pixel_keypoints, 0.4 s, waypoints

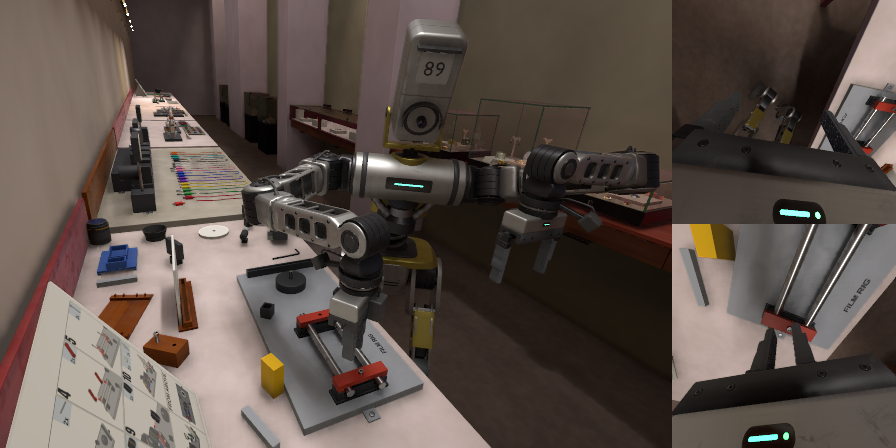R 29 210 614, -7 92 38, 46 -31 83, 22. L 354 90 693, -7 92 38, -91 10 -40, 110. Base. Camera 1354, 7 -92 -38

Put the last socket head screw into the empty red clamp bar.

R443541504437645498447621511 L698482500 B500500500
